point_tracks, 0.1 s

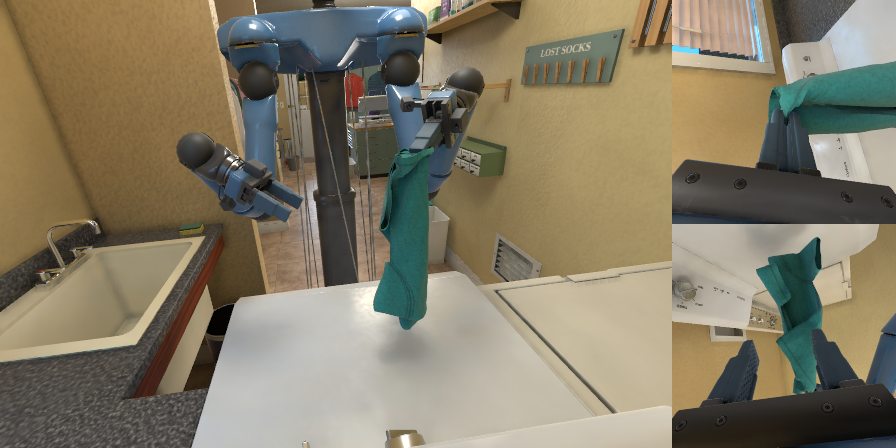R -94 -35 636, 86 51 0, 24 -41 88, 58. L 150 -131 554, -54 71 -45, 34 67 66, 4. Base. Camera 1478, -7 -91 -40
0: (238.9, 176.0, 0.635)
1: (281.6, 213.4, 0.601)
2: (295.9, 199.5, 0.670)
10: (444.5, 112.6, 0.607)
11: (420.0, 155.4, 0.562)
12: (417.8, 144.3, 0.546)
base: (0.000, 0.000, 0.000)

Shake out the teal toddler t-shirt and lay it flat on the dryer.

0: (240.9, 175.0, 0.626)
1: (286.5, 211.6, 0.595)
2: (298.6, 197.9, 0.665)
10: (452.7, 113.9, 0.599)
11: (421.2, 154.5, 0.558)
12: (419.1, 145.0, 0.546)
